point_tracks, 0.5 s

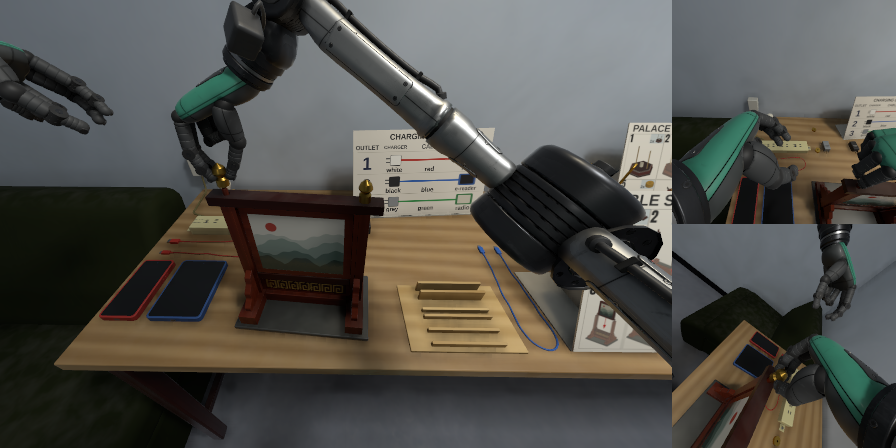R -169 -78 351, -8 76 64, -100 -6 -5, 5, tips 15 35 124, 24 59 125, 6 52 125, -10 43 56, -22 41 51. L -339 -145 325, 62 49 61, 25 61 -75, 38, tips 15 -20 125, 24 -73 126, 6 -73 125, -10 -40 66, -21 -39 60. Base. Head 0 30. Camera 1276, 0 -78 -63
0: (195.8, 75.2, 0.274)
1: (228.8, 170.7, 0.351)
2: (211.0, 169.4, 0.350)
3: (0.015, 0.035, 0.124)
4: (0.024, 0.059, 0.125)
5: (0.006, 0.052, 0.125)
6: (-0.010, 0.043, 0.056)
7: (-0.022, 0.041, 0.051)
10: (-57.1, 29.2, 0.252)
11: (73.8, 122.4, 0.304)
12: (96.6, 110.4, 0.347)
13: (0.015, -0.020, 0.125)
14: (0.024, -0.073, 0.126)
15: (0.006, -0.073, 0.125)
16: (-0.010, -0.040, 0.066)
17: (-0.021, -0.039, 0.060)
base: (0.000, 0.000, 0.000)
head: (-0.001, 0.524)

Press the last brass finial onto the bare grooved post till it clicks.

0: (198.2, 83.2, 0.279)
1: (228.2, 175.3, 0.357)
2: (214.5, 174.3, 0.356)
3: (0.017, 0.047, 0.120)
4: (0.022, 0.049, 0.121)
5: (0.006, 0.047, 0.122)
6: (-0.010, 0.044, 0.055)
7: (-0.021, 0.041, 0.051)
10: (-57.0, 29.2, 0.252)
11: (73.9, 122.4, 0.304)
12: (96.7, 110.4, 0.347)
16: (-0.010, -0.041, 0.066)
